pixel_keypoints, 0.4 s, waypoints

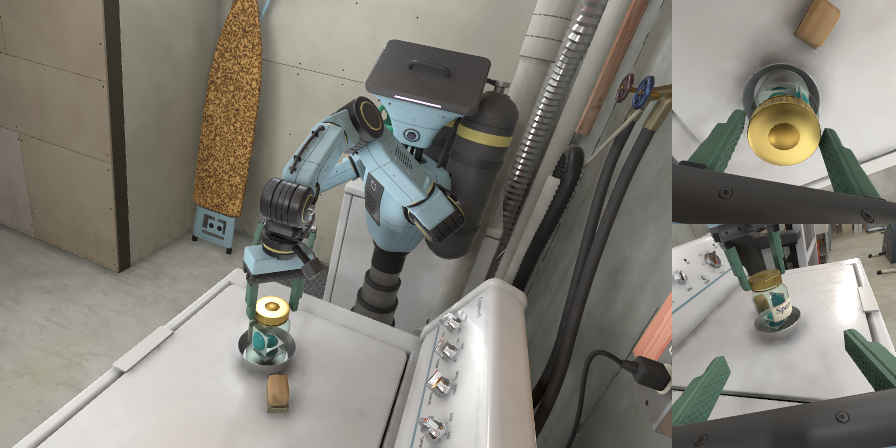R -126 57 949, -11 64 -76, -98 -18 -1, 110. L -114 150 743, -18 89 42, -86 7 -51, 72. Camera 1515, 18 -89 -43

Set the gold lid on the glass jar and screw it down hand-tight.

R455487500 L444538501407631494463616507
